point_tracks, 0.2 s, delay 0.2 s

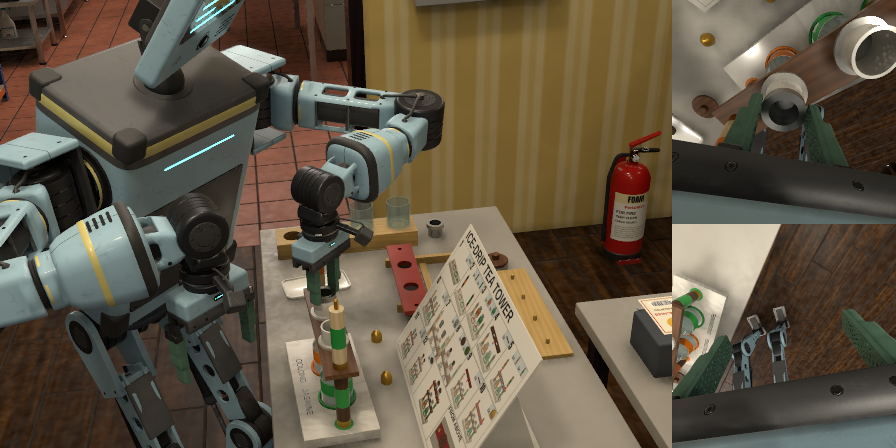R -170 184 1221, 5 87 48, -67 39 -63, 110. L -21 123 1563, 5 88 48, -60 41 -69, 42. Base. Camera 1055, -6 -87 -48
0: (205.3, 281.3, 1.163)
1: (249.5, 330.7, 1.262)
2: (180.3, 374.8, 1.180)
10: (319.7, 233.2, 1.505)
11: (313.0, 298.3, 1.541)
12: (333.8, 282.4, 1.584)
base: (0.000, 0.000, 0.000)

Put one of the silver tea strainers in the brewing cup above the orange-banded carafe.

0: (205.2, 281.0, 1.163)
1: (249.4, 330.5, 1.262)
2: (180.2, 374.6, 1.180)
10: (319.8, 233.2, 1.505)
11: (310.8, 300.0, 1.537)
12: (335.9, 280.8, 1.589)
